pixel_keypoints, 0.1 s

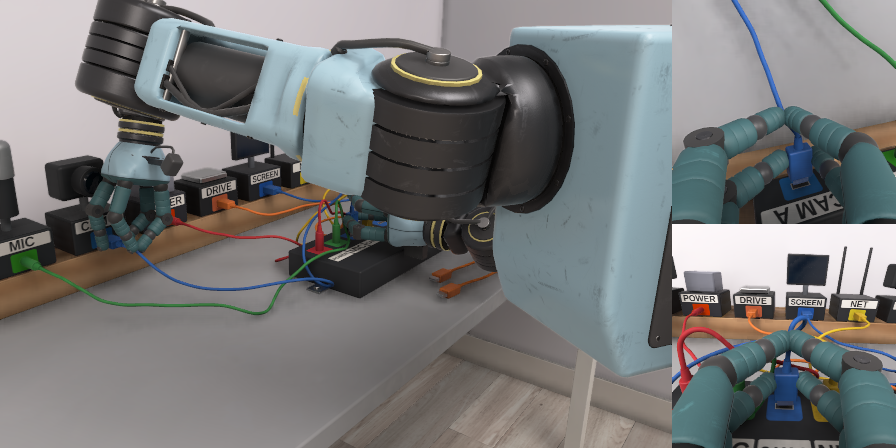R 29 -25 957, -79 -21 58, 61 -29 73, 0, tips 19 -1 129, 19 8 131, -19 16 131, -19 -13 130. L -282 23 866, -13 99 9, -66 -2 -75, 0, tips 19 6 130, 19 -6 129, -19 -3 128, -19 28 134. Base. Camera 369, 0 -95 -32

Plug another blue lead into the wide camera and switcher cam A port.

R587506502514483502522478502t500530476i500455458m500453462r500545462 L300392504284522504298522504t500495498i500507497m500514492r500484496 B500500500
